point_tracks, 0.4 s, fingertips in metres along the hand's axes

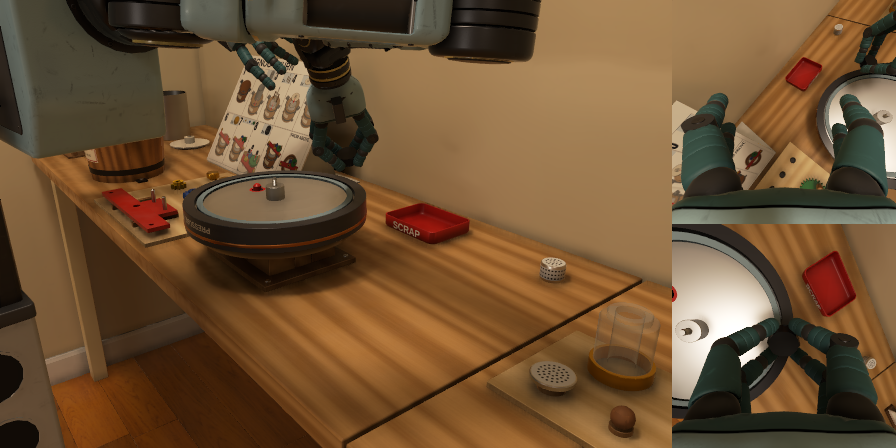R 17 -109 915, 18 71 68, 97 -22 -3, 9, tips 19 -12 130, 19 13 130, -19 14 130, -19 -15 131. L -90 -291 1062, 79 60 16, -25 54 -80, 112, tips 19 66 131, 19 -66 131, -19 -66 131, -19 66 131. Base. Camera 1202, -2 -93 -36
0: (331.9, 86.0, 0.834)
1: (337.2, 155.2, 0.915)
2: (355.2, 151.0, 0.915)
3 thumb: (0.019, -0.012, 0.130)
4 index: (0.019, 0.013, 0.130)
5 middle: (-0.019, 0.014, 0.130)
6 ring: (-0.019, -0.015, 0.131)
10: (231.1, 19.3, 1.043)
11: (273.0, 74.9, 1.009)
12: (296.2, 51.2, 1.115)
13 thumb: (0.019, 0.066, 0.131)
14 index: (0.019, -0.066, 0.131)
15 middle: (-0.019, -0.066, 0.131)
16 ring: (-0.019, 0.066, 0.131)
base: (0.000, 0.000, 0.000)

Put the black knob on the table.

0: (396.2, 103.6, 0.845)
1: (404.4, 170.1, 0.924)
2: (417.0, 167.7, 0.920)
3 thumb: (0.018, -0.001, 0.125)
4 index: (0.020, -0.007, 0.120)
5 middle: (-0.018, -0.009, 0.119)
6 ring: (-0.018, 0.010, 0.118)
10: (231.3, 19.3, 1.042)
11: (273.2, 75.0, 1.009)
12: (296.3, 51.1, 1.114)
